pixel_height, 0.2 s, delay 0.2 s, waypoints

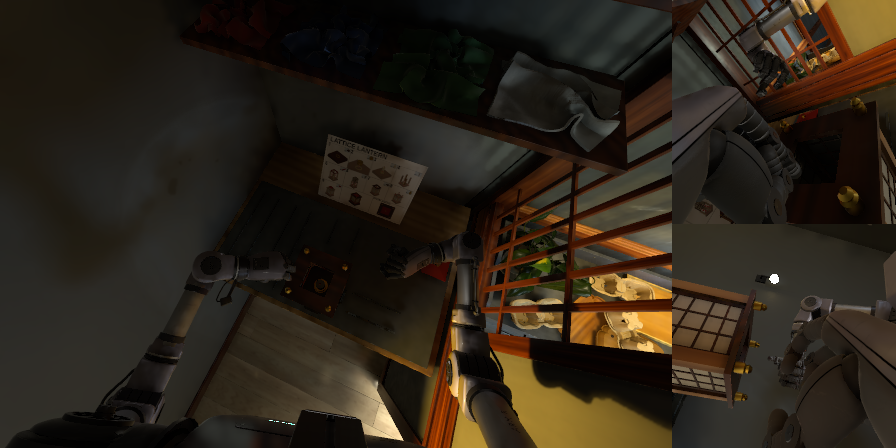R 148 722 169, -84 35 42, -51 -23 -83, 20, tips 16 22 108, 23 71 110, 5 43 74, -11 40 66, -27 37 59. L -144 716 107, 34 94 -1, -93 34 -14, 0, tips 21 -44 80, 20 -47 124, 5 -44 74, -11 -40 66, -27 -37 60. Base. Camera 1023, 0 93 36, 100 0 0

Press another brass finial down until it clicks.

R382256301500500500501t500500500i500500500m500500500r500500499l500500500 L283285307500501499501t500500500i500500501m500500500r500500500l500500500 B500500500
